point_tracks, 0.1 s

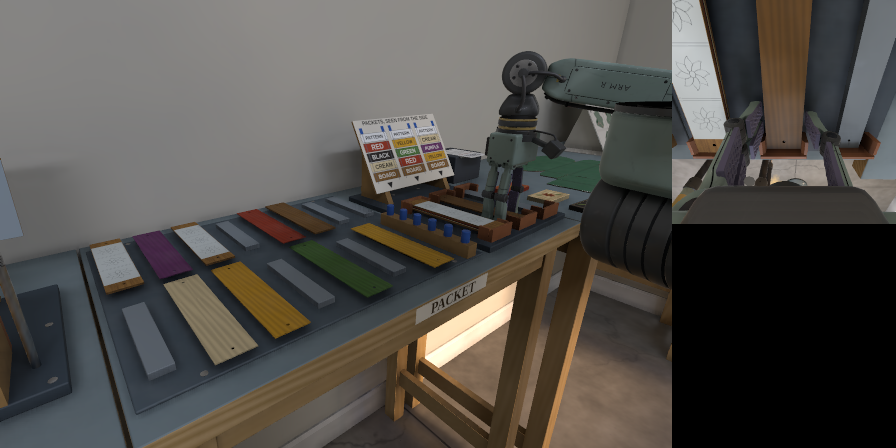R 327 -29 733, 1 93 36, 80 -22 56, 53. Base. Camera 260, -1 -93 -36
0: (512.4, 146.1, 0.690)
1: (492.0, 212.0, 0.712)
2: (512.7, 204.4, 0.753)
base: (0.000, 0.000, 0.000)

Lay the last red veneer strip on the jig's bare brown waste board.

0: (512.8, 137.3, 0.684)
1: (492.1, 204.0, 0.706)
2: (512.9, 196.9, 0.747)
